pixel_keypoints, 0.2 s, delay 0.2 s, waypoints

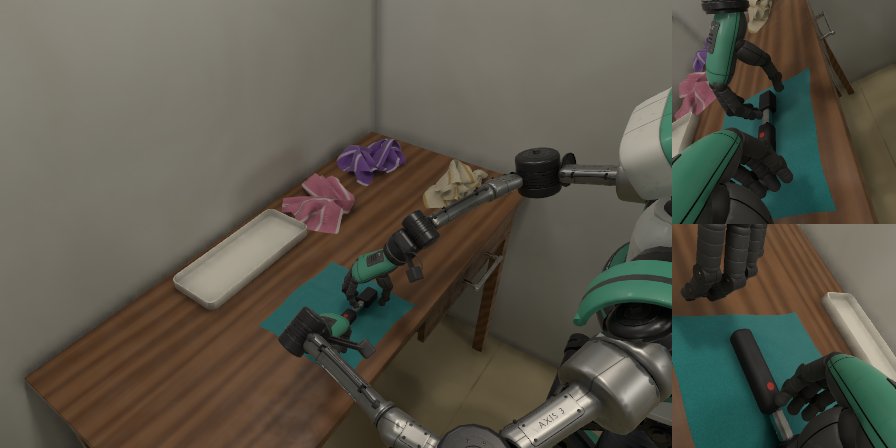R 73 172 1174, 4 77 64, -100 1 5, 42, tips 15 18 124, 21 75 125, 4 75 126, -12 76 122, -28 78 110. L 1 263 1037, 3 78 63, -33 60 -73, 40, tips 15 -19 124, 21 -74 125, 4 -74 125, -12 -75 122, -27 -77 109. Base. Camera 1708, -4 -78 -62

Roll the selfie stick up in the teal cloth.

R537552505552608507523614501t500500500i500500500m500500500r500500500l500500500 L501631513498708514506676510t499500500i500500500m500500500r500500500l500500500
